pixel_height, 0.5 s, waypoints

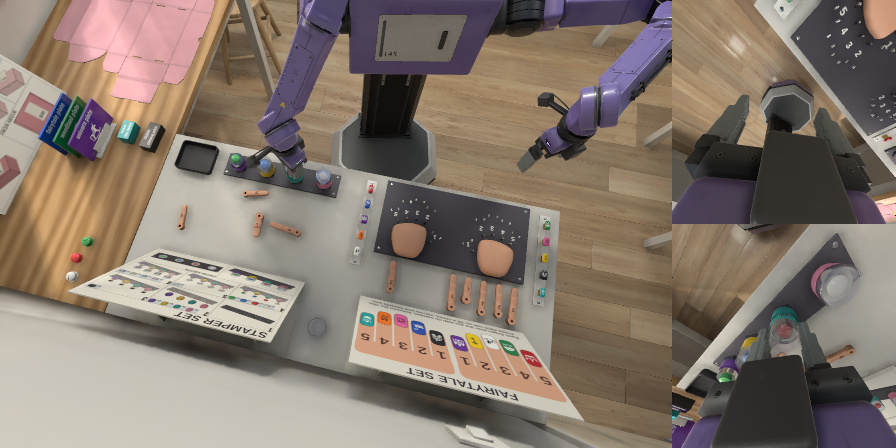R -143 908 435, 0 100 1, 68 1 -73, 43. L 480 819 410, 0 100 0, -93 0 -38, 94. Base. Camera 984, -2 96 29, 100 3 0

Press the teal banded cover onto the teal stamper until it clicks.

R292168067500541500490 L541157165 B500500500
